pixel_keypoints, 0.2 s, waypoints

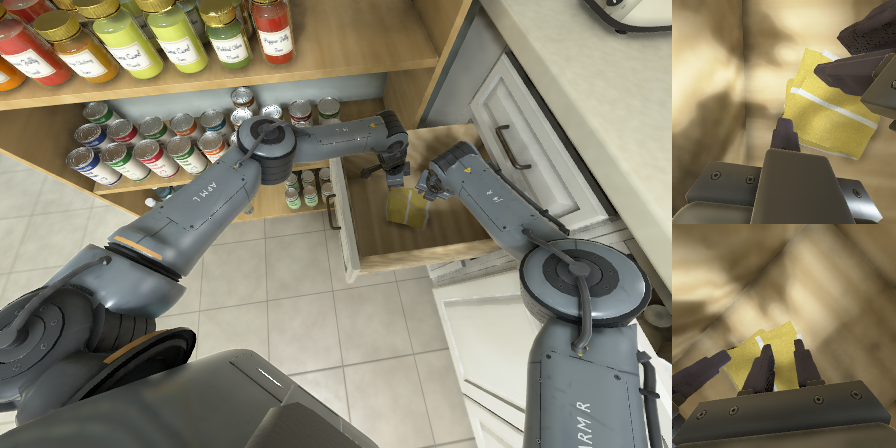R 305 -107 748, 17 7 98, 90 40 -19, 30. L 215 -143 787, 33 25 91, -3 97 -26, 0. Base. Head 31 69. Camera 1179, 0 -36 -93

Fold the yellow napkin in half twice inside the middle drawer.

R599435507582444506596449508 L555414506559443504559435504 B500500500
